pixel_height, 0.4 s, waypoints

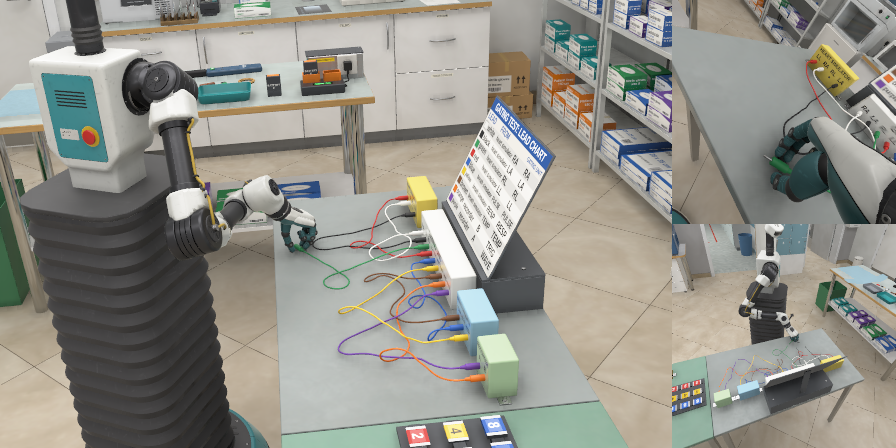R -157 954 1826, -5 100 6, 82 0 58, 21, tips 14 29 124, 24 65 125, 6 65 125, -10 40 66, -22 39 59. Base. Camera 969, -3 44 90, 100 6 0

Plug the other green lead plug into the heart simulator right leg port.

R297245014500500500487t500507500i500493500m500494500r500500500l501500500 B500500500
